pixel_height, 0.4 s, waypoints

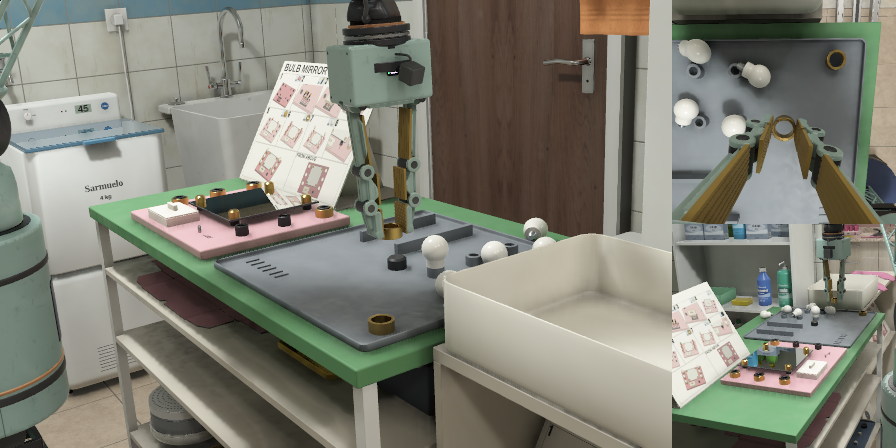R 53 316 1125, 2 100 -2, -91 1 -41, 32. Base. Camera 430, -2 27 96, 100 7 0

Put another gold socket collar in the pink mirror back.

R338196115502481502490 B500500500
